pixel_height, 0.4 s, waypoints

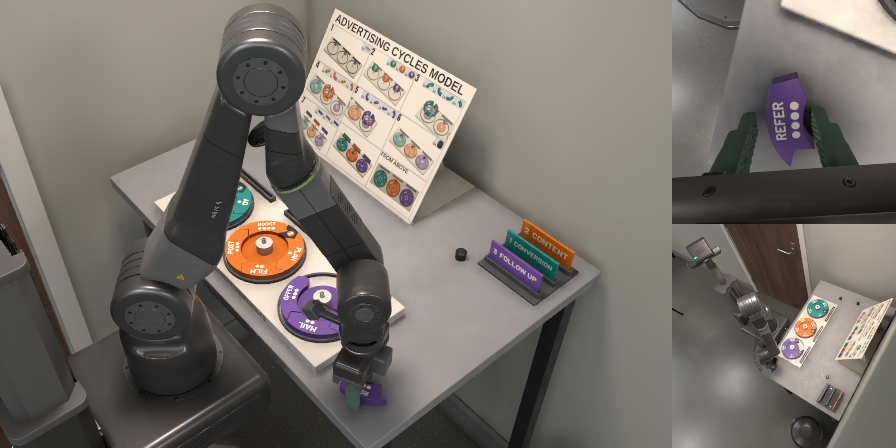R 36 1019 705, 0 100 0, 44 0 90, 46. Base. Camera 1040, 0 68 73, 100 0 0

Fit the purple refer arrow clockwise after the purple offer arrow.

R360387022500500500455 B500500500
